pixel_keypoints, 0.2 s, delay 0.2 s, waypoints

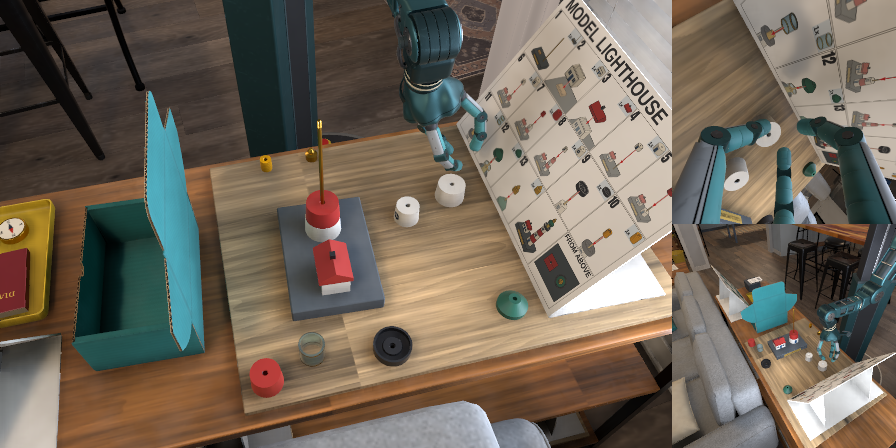R 202 -120 956, 49 64 59, 55 30 -78, 36, tips 0 -26 152, 23 13 153, -23 13 152. Base. Camera 792, -1 -60 -80

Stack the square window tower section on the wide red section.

R590318514609395511630405515t500500501i500500500m500500500 B500500500
